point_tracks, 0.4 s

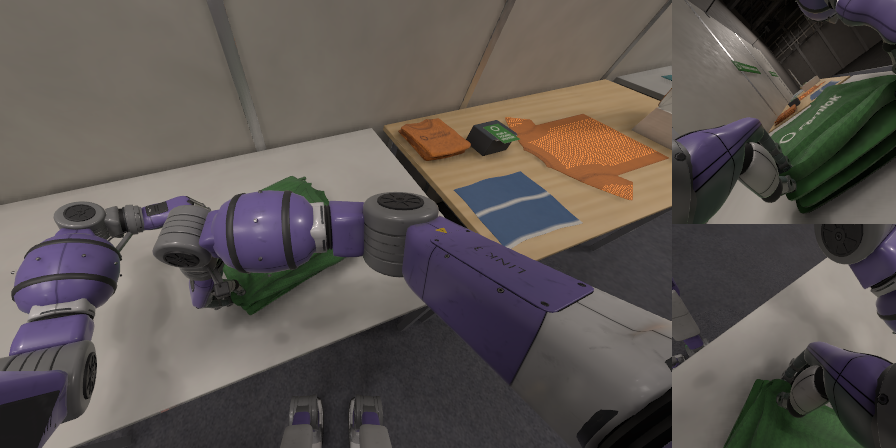R -211 151 493, 37 31 87, -80 58 13, 4, tips 15 45 122, 21 65 125, 3 63 125, -12 58 121. L -337 4 598, 37 31 88, -76 64 10, 4, tips 15 -31 124, 21 -49 125, 5 -50 127, -12 -47 122. Base. Head 0 54. Camera 1364, 0 -59 -81
0: (187.4, 288.7, 0.388)
1: (243.1, 288.9, 0.491)
2: (235.0, 294.7, 0.494)
3: (0.015, 0.045, 0.122)
4: (0.021, 0.065, 0.125)
5: (0.003, 0.063, 0.125)
6: (-0.012, 0.058, 0.121)
10: (161.3, 207.9, 0.492)
11: (205.4, 227.2, 0.599)
12: (211.7, 221.5, 0.596)
13: (0.015, -0.031, 0.124)
14: (0.021, -0.049, 0.125)
15: (0.005, -0.050, 0.127)
16: (-0.012, -0.047, 0.122)
base: (0.000, 0.000, 0.000)
head: (0.001, 0.943)

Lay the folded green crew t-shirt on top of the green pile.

0: (185.5, 288.5, 0.384)
1: (241.3, 289.3, 0.488)
2: (234.4, 294.2, 0.491)
3: (0.019, 0.070, 0.109)
4: (0.020, 0.047, 0.119)
5: (0.005, 0.055, 0.122)
6: (-0.013, 0.057, 0.120)
10: (159.8, 207.9, 0.490)
11: (204.5, 227.2, 0.596)
12: (209.9, 222.4, 0.594)
13: (0.019, -0.066, 0.109)
14: (0.018, -0.028, 0.115)
15: (0.005, -0.038, 0.120)
base: (0.000, 0.000, -0.001)
